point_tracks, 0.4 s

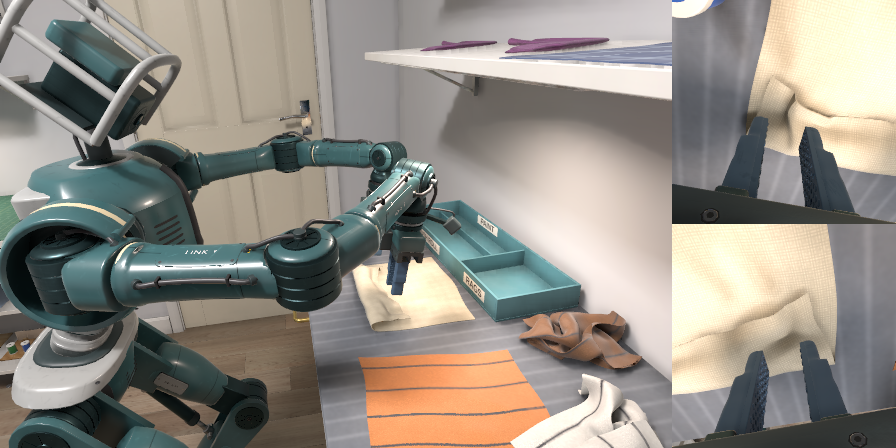R 112 113 817, -9 92 38, 14 39 -91, 26. L 90 52 978, -10 93 36, 14 37 -92, 26. Base. Camera 498, -7 -92 -39
0: (403.5, 224.6, 0.771)
1: (390.7, 276.7, 0.838)
2: (397.0, 289.1, 0.796)
10: (381.7, 195.6, 0.934)
11: (376.8, 250.0, 0.957)
12: (372.2, 241.5, 0.999)
base: (0.000, 0.000, 0.000)

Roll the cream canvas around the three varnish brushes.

0: (392.7, 223.7, 0.759)
1: (384.1, 275.4, 0.831)
2: (394.2, 289.7, 0.784)
10: (377.0, 194.4, 0.933)
11: (373.0, 249.5, 0.953)
12: (371.5, 240.4, 1.000)
